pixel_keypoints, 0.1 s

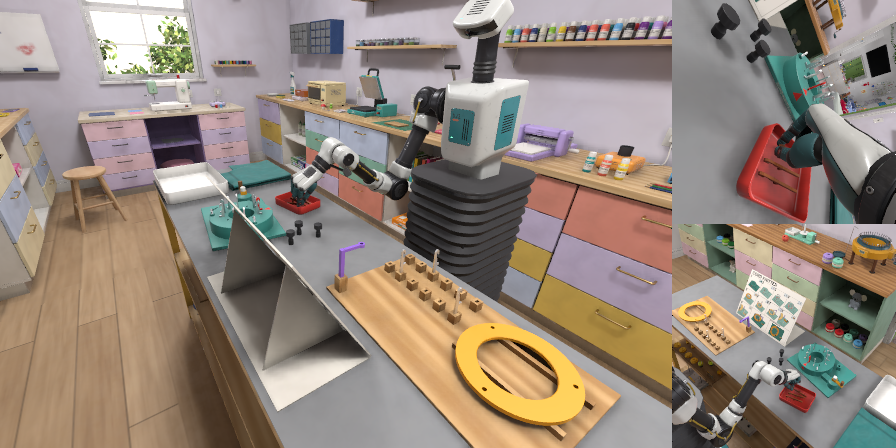R -128 -76 1168, -30 75 59, -67 27 -69, 0, tips 15 39 125, 16 54 126, 7 43 66, -9 42 59, -22 41 53. Base. Camera 504, 1 -89 -46

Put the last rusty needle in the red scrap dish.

R472426500t500497500i500503500m500500500r500499500l500500500 B500500500
